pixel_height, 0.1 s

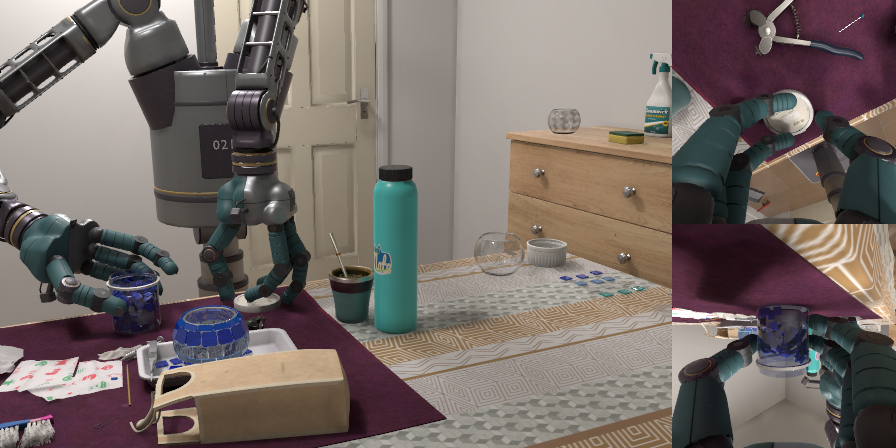R -378 410 1219, 84 42 -34, 37 0 93, 77, tips 0 -55 232, 37 49 235, 0 50 235, -37 80 235. L -158 440 1320, 0 100 0, -98 0 21, 97, tips 0 69 232, 37 7 220, 0 -56 234, -37 7 220. Camera 473, 0 23 97, 100 2 0

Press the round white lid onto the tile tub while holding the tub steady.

R132294063500500500485t500510498i500491498m500490498r500500500 L259291029500500500501i500500500m500500500r500500500
